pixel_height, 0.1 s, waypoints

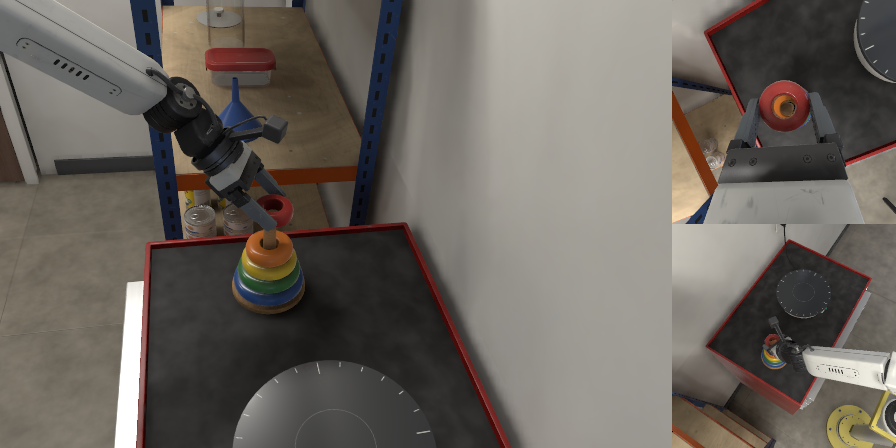R -44 502 602, 67 73 -9, -13 0 -99, 55. Camera 670, 6 66 75, 100 -9 0

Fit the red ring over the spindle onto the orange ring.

R267216149499502499491
